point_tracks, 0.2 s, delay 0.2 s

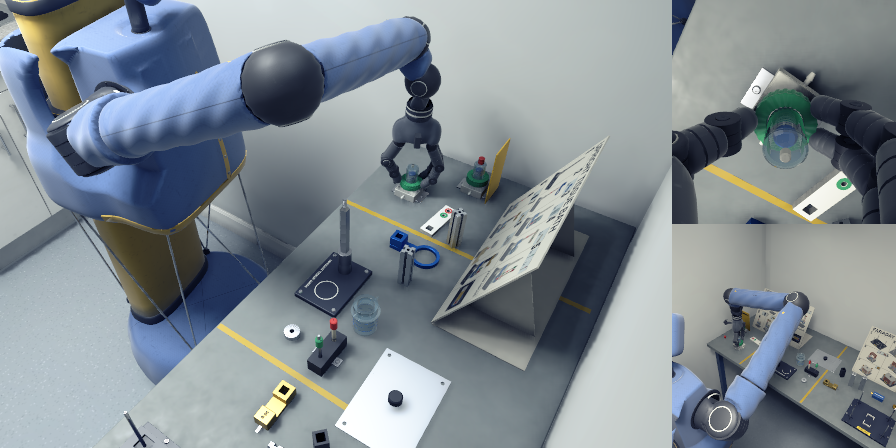R 185 -117 1337, 0 71 70, 100 5 -5, 42, tips 0 -33 176, 15 30 177, -15 33 178. Base. Camera 899, -1 -72 -70
0: (415.0, 135.4, 1.253)
1: (397.5, 175.2, 1.339)
2: (423.0, 176.2, 1.336)
3: (0.000, -0.033, 0.176)
4: (0.015, 0.030, 0.177)
5: (-0.015, 0.033, 0.178)
base: (0.000, 0.000, 0.000)

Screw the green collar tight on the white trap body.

0: (415.3, 136.2, 1.253)
1: (397.5, 175.7, 1.339)
2: (423.3, 177.1, 1.335)
3: (0.000, -0.035, 0.176)
4: (0.015, 0.031, 0.177)
5: (-0.015, 0.034, 0.178)
